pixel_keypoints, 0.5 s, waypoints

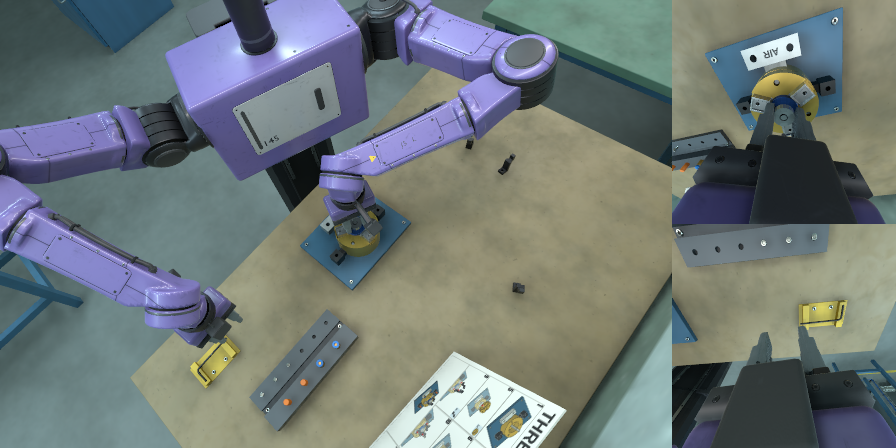R -221 207 796, 15 41 90, -60 76 -25, 40. L 43 -3 887, 15 41 90, 92 -40 3, 29. Base. Camera 898, -15 -41 -90

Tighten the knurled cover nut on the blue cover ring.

R364633500 L511459502521501496515492507 B500500500
